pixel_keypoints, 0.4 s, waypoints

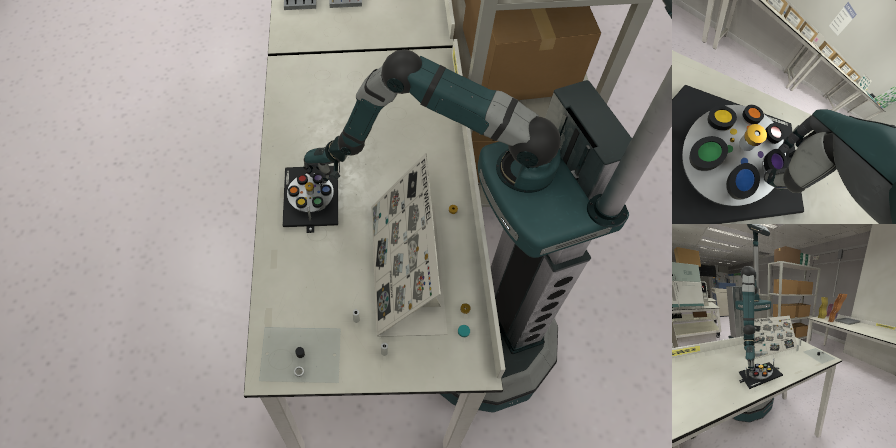R -57 -148 1991, 3 55 83, -87 -39 29, 18, tips 16 23 125, 15 68 125, 6 45 62. Base. Camera 2565, -6 -52 -85

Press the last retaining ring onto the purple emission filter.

R479392503484432504478427502t500509498i501492498m500500500 B500500500
